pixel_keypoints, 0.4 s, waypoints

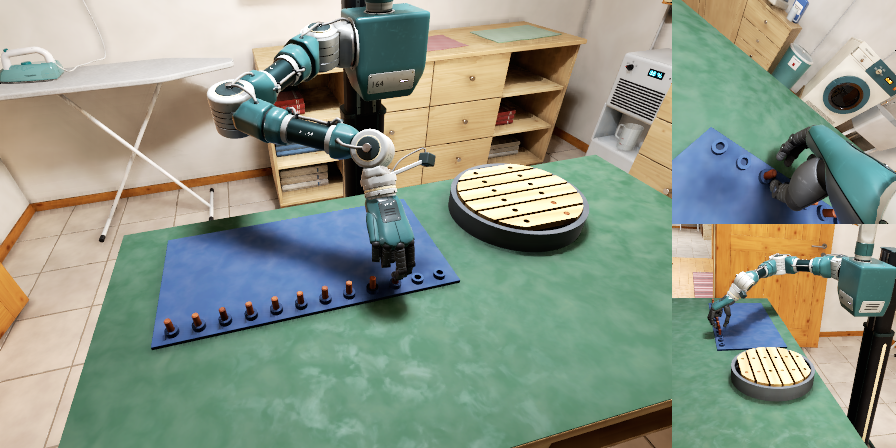R 115 78 745, 4 79 61, 24 58 -78, 27, tips 15 26 124, 24 68 126, 6 68 125, -10 40 66, -21 39 60. Base. Camera 586, -4 -79 -61

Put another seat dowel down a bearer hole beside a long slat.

R563499516555561509562580522t500506500i500491500m500494500r500500500l500500500
